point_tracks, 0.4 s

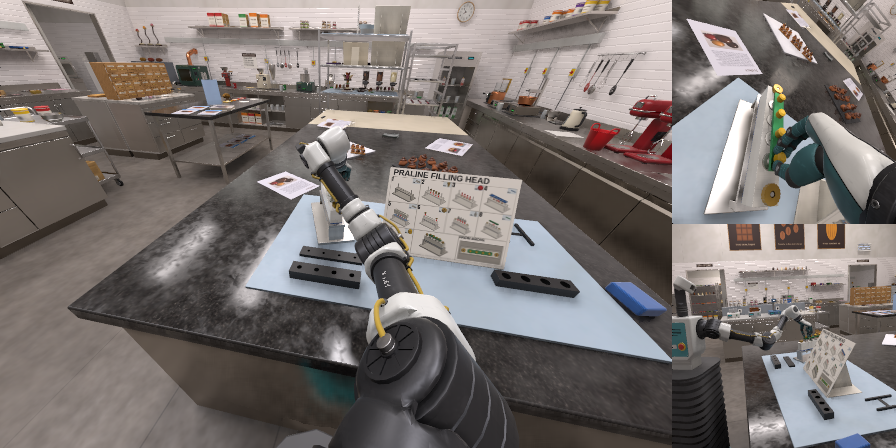R -8 -123 807, -3 81 59, 17 -57 80, 8, tips 15 32 124, 24 54 125, 6 57 125, -10 43 56, -22 42 51. Base. Head -58 34. Camera 564, 3 -81 -58
0: (333.8, 156.2, 0.737)
1: (332.1, 190.8, 0.795)
2: (333.5, 187.2, 0.818)
3: (0.015, 0.032, 0.124)
4: (0.024, 0.054, 0.125)
5: (0.006, 0.057, 0.125)
6: (-0.010, 0.043, 0.056)
7: (-0.022, 0.042, 0.051)
base: (0.000, 0.000, 0.000)
head: (-1.016, 0.599)

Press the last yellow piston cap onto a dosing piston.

0: (333.8, 156.2, 0.736)
1: (331.9, 191.1, 0.794)
2: (333.5, 187.1, 0.820)
3: (0.015, 0.029, 0.124)
4: (0.024, 0.056, 0.125)
5: (0.006, 0.059, 0.125)
7: (-0.021, 0.041, 0.052)
